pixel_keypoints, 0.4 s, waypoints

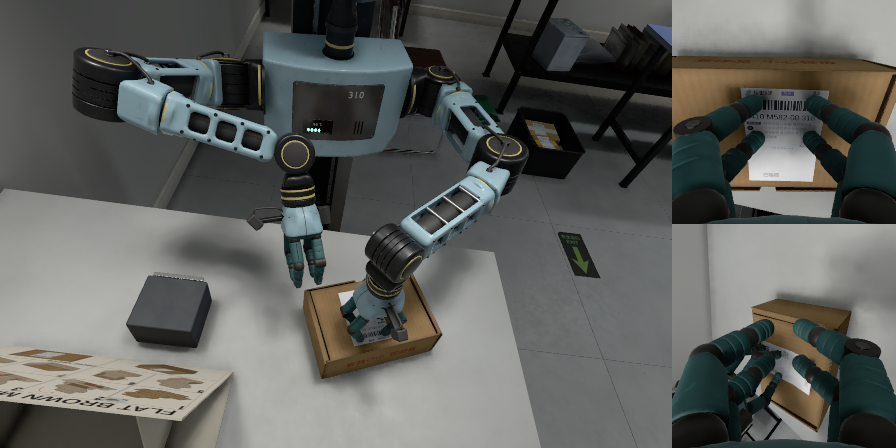R -55 93 712, 7 96 27, -30 -23 93, 15, tips 19 -15 131, 19 15 131, -19 15 131, -19 -16 131. L 64 192 741, -10 67 73, -95 15 -27, 35, tips 18 25 131, 19 -25 131, -19 -26 131, -19 26 131. Base. Camera 770, 11 -65 -75

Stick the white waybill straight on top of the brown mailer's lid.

R464483500472584496468572504t500500500i500500500m500500500r500500500 L543603509517658508547648510t500502500i500498501m500499501r500501501 B500500500
